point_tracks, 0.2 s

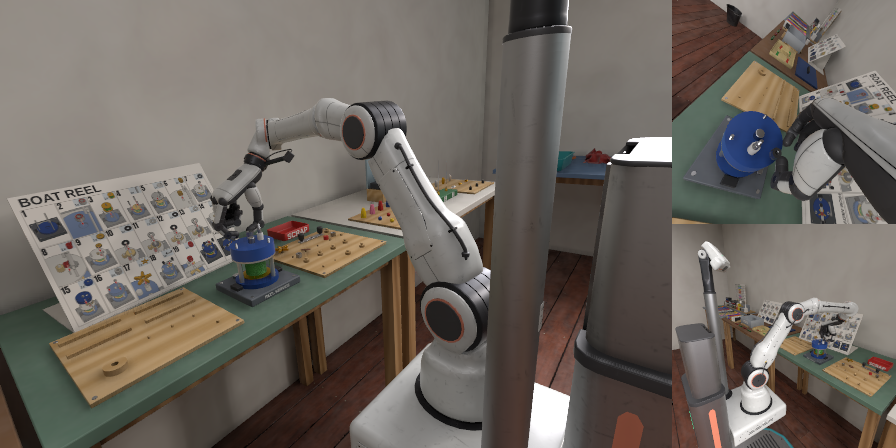R -253 35 981, 8 95 29, -77 25 -59, 10, tips 23 43 155, 25 86 155, 9 62 105, -14 57 94, -30 55 84. Base. Camera 426, -8 -95 -30
0: (234.2, 192.6, 0.946)
1: (246.5, 234.6, 0.990)
2: (236.2, 237.6, 0.972)
3: (0.023, 0.043, 0.155)
4: (0.025, 0.086, 0.155)
5: (0.009, 0.062, 0.105)
6: (-0.014, 0.057, 0.094)
7: (-0.030, 0.055, 0.084)
base: (0.000, 0.000, 0.000)

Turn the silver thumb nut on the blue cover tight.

0: (237.4, 193.1, 0.937)
1: (249.5, 235.4, 0.981)
2: (239.0, 238.4, 0.963)
3: (0.024, 0.044, 0.154)
4: (0.025, 0.089, 0.156)
6: (-0.014, 0.058, 0.093)
7: (-0.031, 0.056, 0.084)
